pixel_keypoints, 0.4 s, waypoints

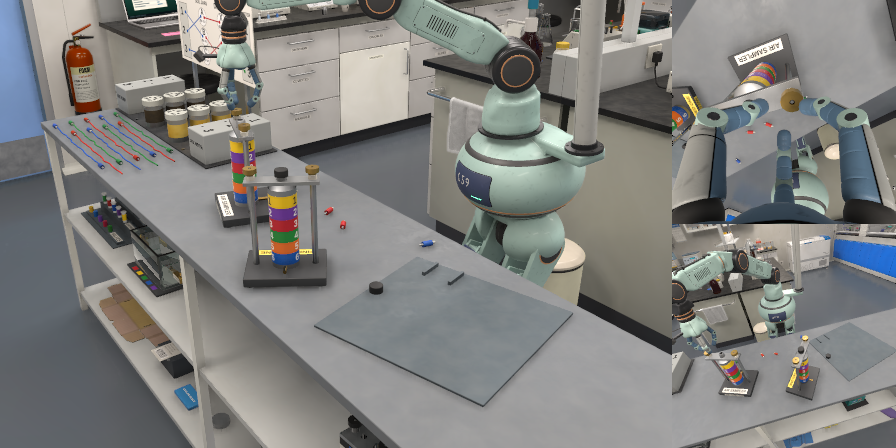R -243 -307 1788, 1 90 44, 55 -38 75, 40, tips 0 -28 147, 24 14 147, -24 14 146. Base. Camera 783, -2 -90 -44

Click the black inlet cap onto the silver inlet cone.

R438244431433326429447315437t500500500i500500500m500500500
